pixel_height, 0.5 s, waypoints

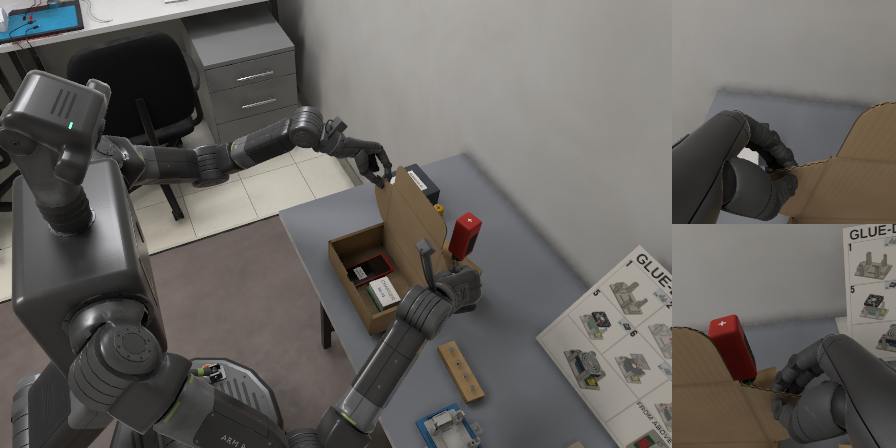R 228 842 584, -10 71 70, 99 0 14, 0, tips 15 43 121, 23 55 124, 5 57 124, -10 40 61, -21 40 55. L 113 844 844, 45 71 -54, -77 0 -64, 0, tips 16 -43 122, 23 -54 124, 8 -56 124, -10 -42 57, -22 -42 52. Base. Camera 1033, 0 76 65, 100 -1 0

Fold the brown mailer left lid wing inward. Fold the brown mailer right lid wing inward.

R439274190500543500500t503524488i498489496m500485492r500500497l500500497 L377185189500457500500t503477488i498511495m497515492r500499499l500500500 B500500500
